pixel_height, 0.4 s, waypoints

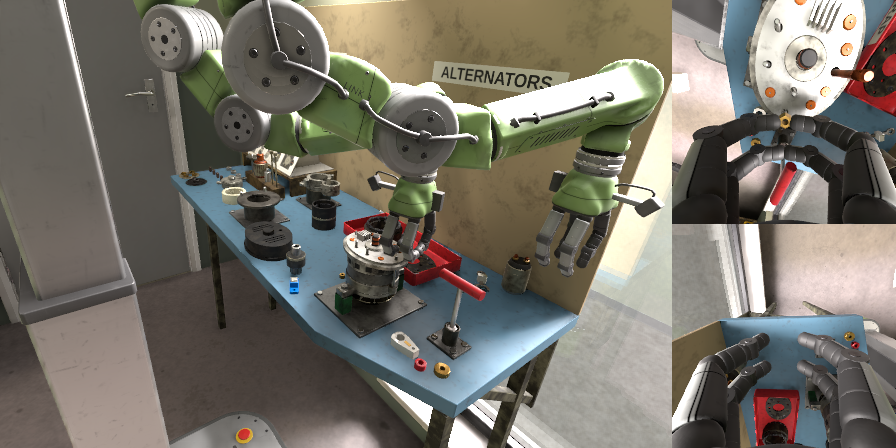R 383 306 536, 0 100 0, -82 0 -57, 31, tips 19 -23 147, 18 23 146, -18 23 147, -18 -24 147. L 143 351 608, -1 100 0, 59 1 81, 7, tips 18 12 130, 18 -11 130, -18 -5 129, -18 6 129. Base. Camera 500, 2 43 90, 100 -4 0

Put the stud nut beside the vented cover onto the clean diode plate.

R563258195500500500501t500499500i500501500m500500500r500500500 L404259141501501501493t500495497i500507496m500506497r500494497 B500500500
